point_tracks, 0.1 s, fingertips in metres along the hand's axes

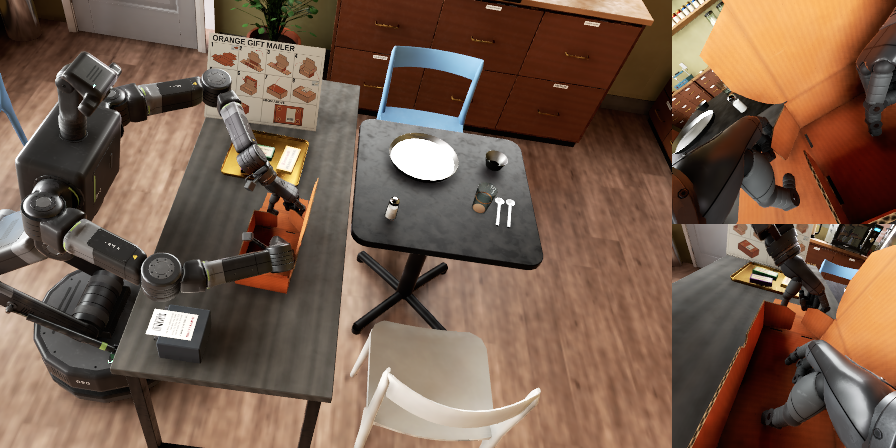R -213 106 1719, -46 49 74, 34 -68 66, 54, tips 18 0 125, 14 94 126, 6 43 74, -10 40 66, -21 39 60. L -159 -24 1834, -3 78 63, -99 -11 9, 30, tips 16 -16 107, 16 -78 107, 6 -44 74, -10 -40 66, -21 -39 59. Base. Camera 1385, 13 -66 -74
0: (279.5, 239.5, 1.630)
1: (258.8, 267.0, 1.695)
2: (269.1, 249.5, 1.743)
3 thumb: (0.018, 0.000, 0.125)
4 index: (0.014, 0.094, 0.126)
5 middle: (0.006, 0.043, 0.074)
6 ring: (-0.010, 0.040, 0.066)
7 little: (-0.021, 0.039, 0.060)
10: (284.3, 184.9, 1.759)
11: (277.6, 214.7, 1.837)
12: (292.9, 216.4, 1.832)
13 thumb: (0.016, -0.016, 0.107)
14 index: (0.016, -0.078, 0.107)
15 middle: (0.006, -0.044, 0.074)
16 ring: (-0.010, -0.040, 0.066)
17 little: (-0.021, -0.039, 0.059)
base: (0.000, 0.000, 0.000)

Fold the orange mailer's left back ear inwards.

0: (278.8, 243.7, 1.642)
1: (257.8, 271.6, 1.704)
2: (268.3, 253.5, 1.755)
3 thumb: (0.003, -0.002, 0.124)
4 index: (0.014, 0.097, 0.126)
7 little: (-0.022, 0.039, 0.059)
10: (283.3, 190.3, 1.738)
11: (272.4, 218.8, 1.814)
12: (287.8, 221.9, 1.813)
16 ring: (-0.010, -0.040, 0.065)
